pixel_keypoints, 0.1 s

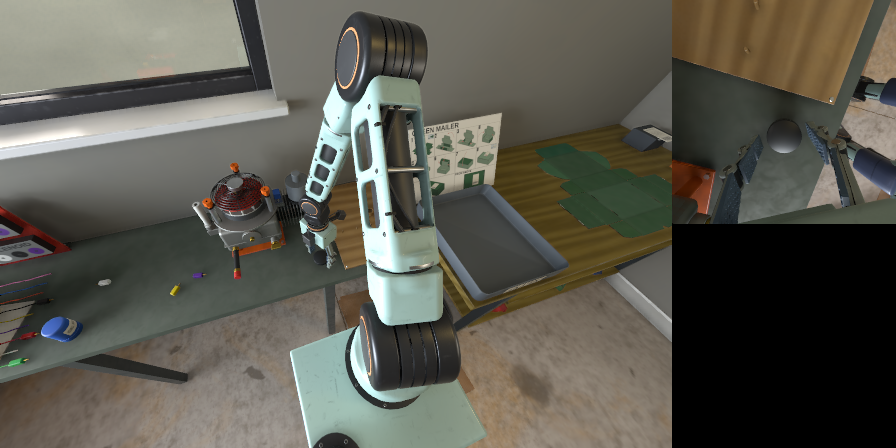R -52 109 832, 0 61 79, 75 52 -40, 76. Base. Camera 1539, 0 -61 -79

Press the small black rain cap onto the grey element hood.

R482516500478539490490552510 B500500500
